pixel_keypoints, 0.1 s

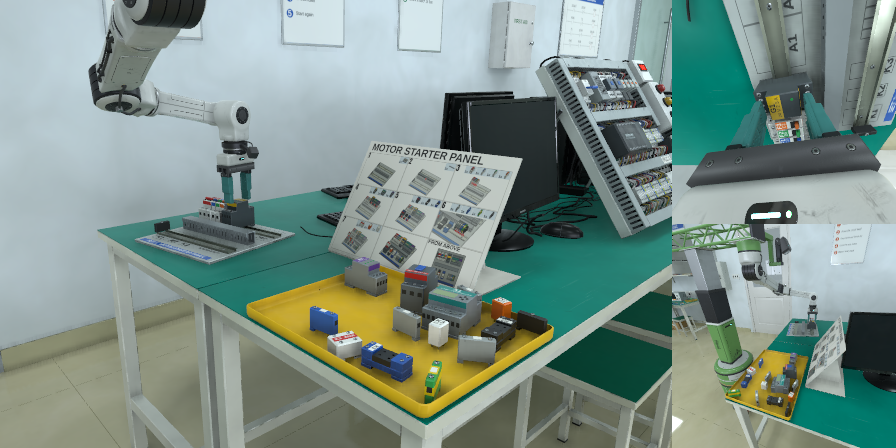R -273 -76 1477, 1 96 27, -60 22 -77, 53. Base. Camera 418, 0 -96 -26

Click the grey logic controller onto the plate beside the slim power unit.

R401367484414430486391436483 B500500500
